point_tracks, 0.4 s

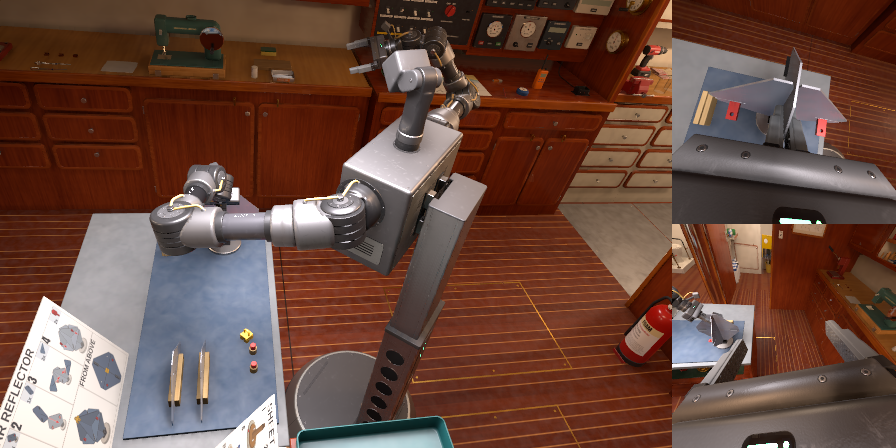R 55 -576 1617, -97 17 16, -7 -87 48, 110. L -374 -69 1534, -20 17 96, 98 -1 20, 4. Base. Camera 2018, 13 -75 -64
0: (385.0, 49.3, 1.598)
1: (352.5, 70.6, 1.586)
2: (349.1, 44.3, 1.649)
10: (220.0, 193.4, 1.418)
11: (225.2, 202.0, 1.536)
12: (217.6, 202.0, 1.531)
base: (0.000, 0.000, 0.000)

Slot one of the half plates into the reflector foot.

0: (385.0, 49.3, 1.599)
1: (352.5, 70.6, 1.586)
2: (349.1, 44.3, 1.649)
10: (220.2, 193.2, 1.416)
11: (227.5, 201.8, 1.536)
12: (215.7, 201.8, 1.528)
